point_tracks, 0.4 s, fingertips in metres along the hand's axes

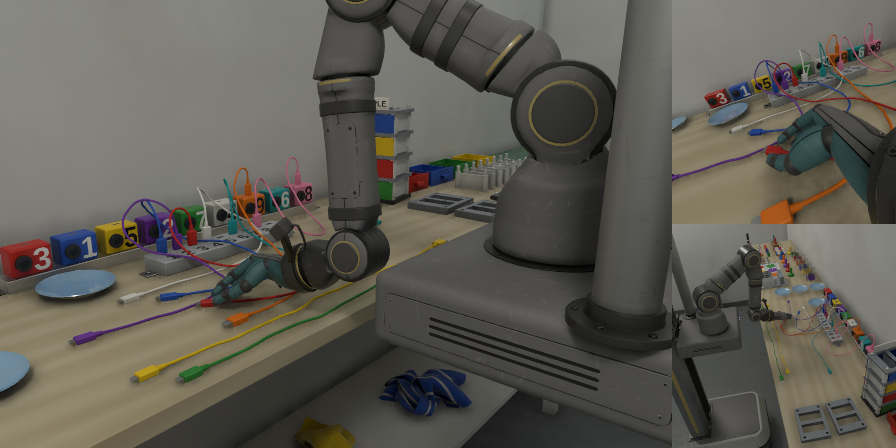R -161 97 817, -85 53 -5, -22 -26 94, 10, tips 13 23 104, 13 56 106, 5 37 63. Base. Camera 326, 0 -96 -26
0: (292.3, 246.9, 0.823)
1: (219.0, 297.5, 0.802)
2: (218.2, 289.3, 0.831)
3 thumb: (0.013, 0.023, 0.104)
4 index: (0.013, 0.056, 0.106)
5 middle: (0.005, 0.037, 0.063)
base: (0.000, 0.000, 0.000)

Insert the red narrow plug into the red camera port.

0: (290.8, 253.0, 0.827)
1: (217.9, 303.5, 0.806)
2: (217.1, 295.1, 0.835)
3 thumb: (0.012, 0.023, 0.105)
4 index: (0.013, 0.055, 0.105)
5 middle: (0.004, 0.037, 0.062)
